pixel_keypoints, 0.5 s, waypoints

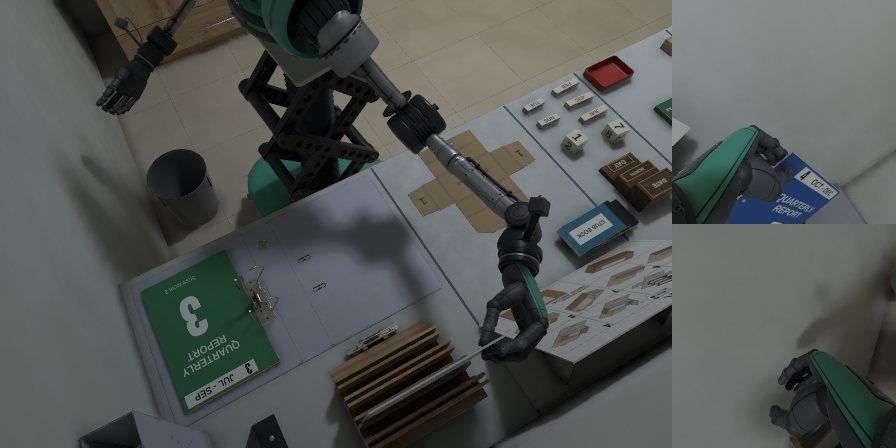R -597 -324 1238, -26 72 -65, -61 40 68, 30, tips 15 24 124, 21 70 125, 4 70 125, -12 70 121, -27 72 109. L 211 167 671, -80 53 -27, -59 -66 46, 0, tips 17 -45 120, 21 -57 124, 4 -56 123, -12 -56 121, -27 -58 109. Base. Camera 1824, -5 -47 -88

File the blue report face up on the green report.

R294277500272303498266322502t500499500i500500500r500500500l500500500 L706605498642670499653686499t505464475i498527486m501511495r500502500l500503500 B500500500
